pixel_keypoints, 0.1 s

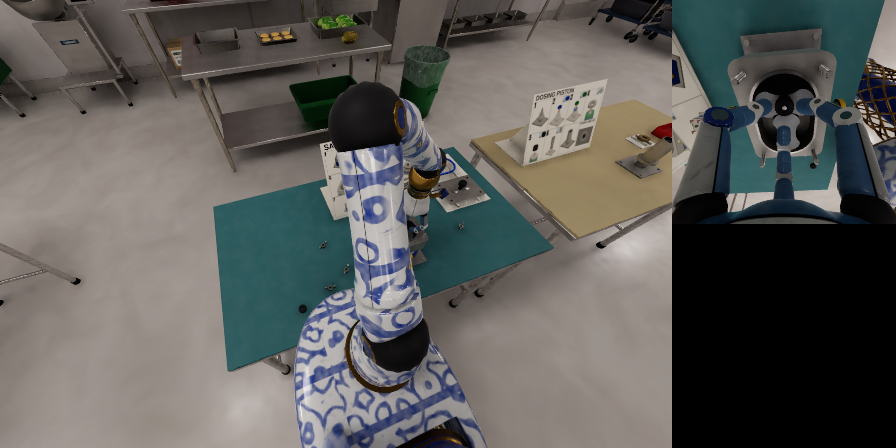R 221 0 785, 1 58 81, -26 78 -56, 33, tips 0 -24 147, 22 12 146, -22 12 147. Base. Head -20 54. Camera 809, 0 -58 -81

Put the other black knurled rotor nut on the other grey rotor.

R577459490568485495566508487t500500500i500501500m500500500 B500500500
